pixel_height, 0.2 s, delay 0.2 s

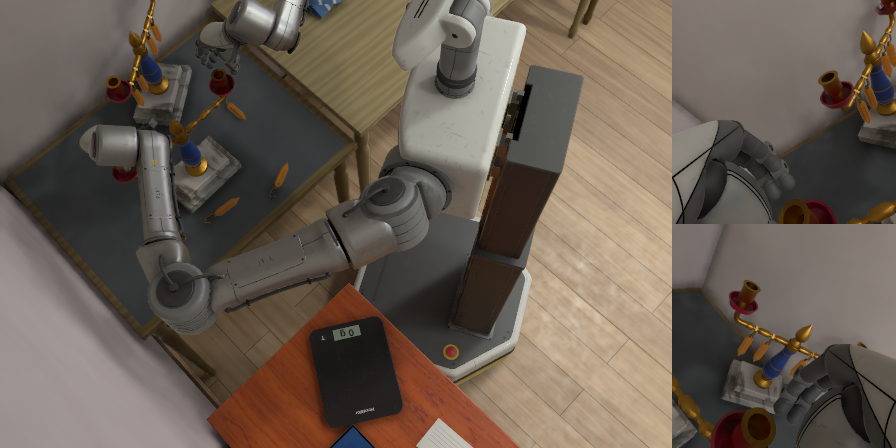R -355 1393 968, 0 100 0, -89 0 46, 42, tips 14 21 134, 25 80 135, 6 80 135, -11 79 132. L -568 1382 731, 0 100 0, 78 0 -63, 42, tips 14 -22 134, 25 -80 136, 7 -80 135, -11 -80 131. Base. Camera 1702, -6 92 38, 100 7 0

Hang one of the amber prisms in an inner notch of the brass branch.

R222060315500500500499t500501500i500501500m500500500r500501500 L114154331500500500501t500500500i500499500m500499500r500500500 B500500500
